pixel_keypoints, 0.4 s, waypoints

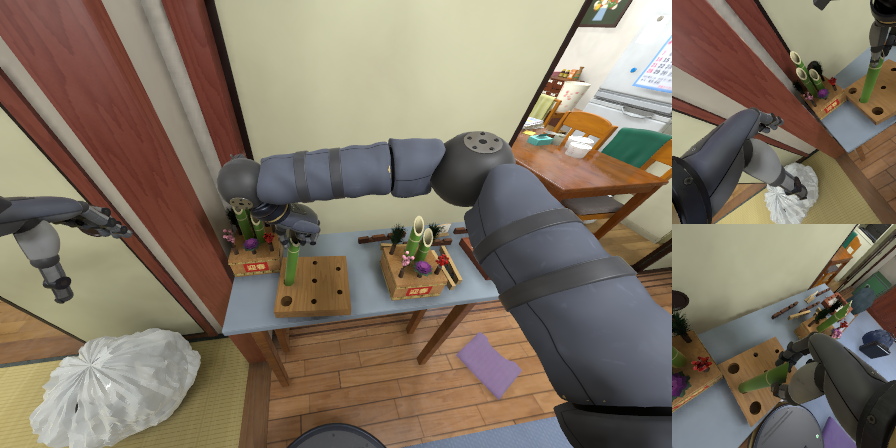R -96 39 526, -20 69 69, 82 -26 50, 23, tips 15 26 125, 24 64 126, 6 64 126, -10 40 66, -21 39 59. L -362 52 338, -1 74 67, 5 67 -74, 96, tips 15 12 123, 21 -106 124, 4 -106 125, -13 -107 122, -28 -104 102. Camera 601, 1 -74 -67

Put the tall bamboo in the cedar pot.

R463458488454520497464516481t502520494i498491497m499492496r500500497l500500498 L188451502229601503286509502
